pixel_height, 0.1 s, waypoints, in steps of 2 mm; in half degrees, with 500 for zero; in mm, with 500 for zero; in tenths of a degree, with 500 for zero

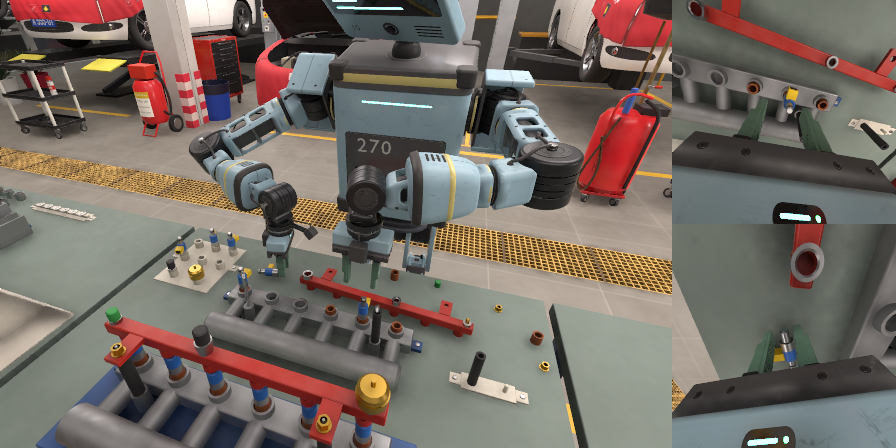R -141 607 733, -1 100 0, -9 0 -100, 27. L 52 489 555, -1 100 1, 95 1 -31, 46. Base. Camera 1486, 0 54 84, 100 0 0

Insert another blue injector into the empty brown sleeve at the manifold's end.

R282259453500500500500 L359278498500502499500 B500500500
